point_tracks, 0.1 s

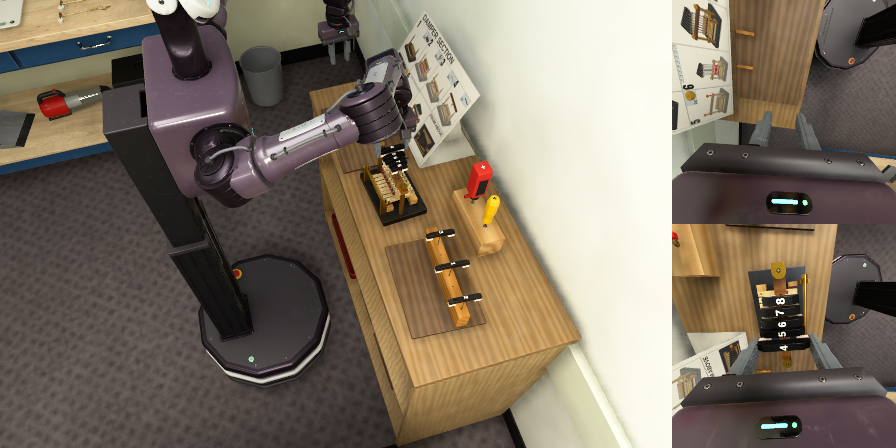R 153 -207 1357, 4 54 84, -94 29 -14, 70. L 12 -502 1491, 4 55 83, -95 29 -14, 33. Base. Camera 1229, -4 -55 -83
0: (393.1, 116.0, 1.256)
1: (405.6, 143.2, 1.363)
2: (375.4, 152.1, 1.350)
10: (337.3, 21.5, 1.391)
11: (330.5, 59.0, 1.488)
12: (347.1, 54.7, 1.495)
base: (0.000, 0.000, 0.000)

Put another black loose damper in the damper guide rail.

0: (393.3, 117.8, 1.261)
1: (404.9, 145.0, 1.367)
2: (376.5, 153.4, 1.355)
10: (337.2, 21.5, 1.391)
11: (330.4, 59.0, 1.487)
12: (347.1, 54.7, 1.495)
